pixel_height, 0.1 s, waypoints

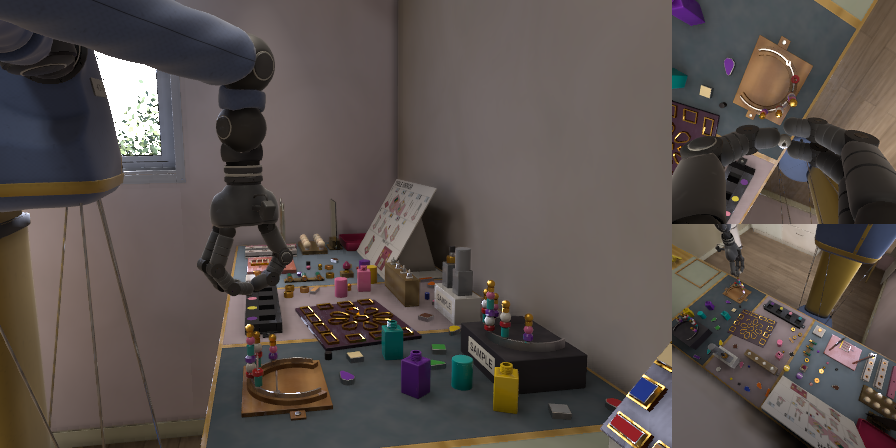R -146 235 821, 0 100 1, -84 0 -54, 5, tips 0 -16 158, 15 9 159, -15 15 160. Camera 393, 0 15 99, 100 1 0

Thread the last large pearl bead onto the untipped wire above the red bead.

R248326117499505500497t500501499i500500500m500498499
